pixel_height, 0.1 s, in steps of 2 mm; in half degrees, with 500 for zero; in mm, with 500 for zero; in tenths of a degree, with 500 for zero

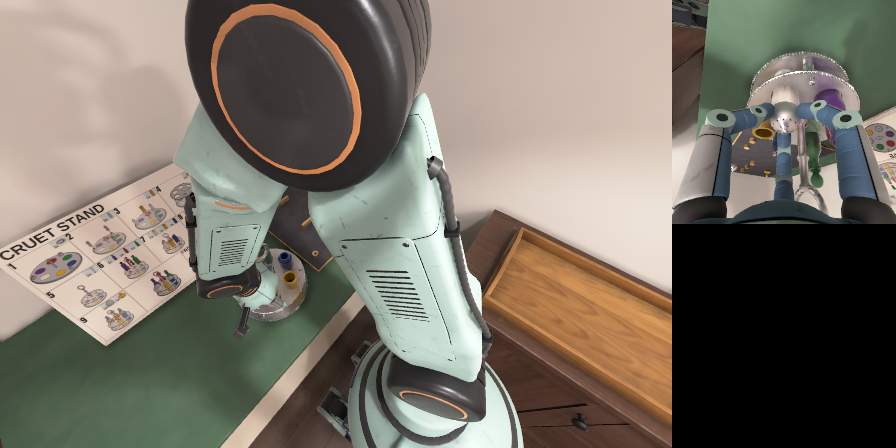R -161 600 264, 6 96 26, -79 -11 60, 29, tips 0 -21 145, 19 13 145, -20 12 146. Base. Camera 1504, 0 78 62, 100 0 0

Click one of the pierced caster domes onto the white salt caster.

R268292451499500500485t500527485i469480479m535480476
